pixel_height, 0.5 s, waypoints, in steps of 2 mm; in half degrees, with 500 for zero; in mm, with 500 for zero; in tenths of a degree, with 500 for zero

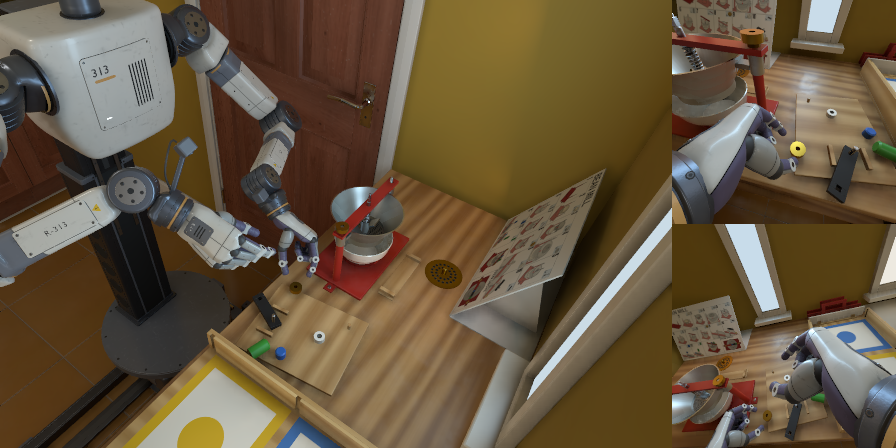R -90 572 545, 62 64 45, 59 -1 -80, 25, tips 15 19 125, 15 74 125, 7 43 74, -10 40 66, -21 39 59. L -30 795 671, -4 78 -62, -100 1 7, 24, tips 15 -20 125, 15 -75 125, 7 -43 74, -10 -40 66, -21 -39 60. Base. Camera 1686, 5 69 72, 100 -8 0

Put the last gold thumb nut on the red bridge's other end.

R260241557500500500499t500500500i500500500m500500500l500500500 L295285431501500501493t500495500i500504500m499500500r500500499l500500499 B500500500
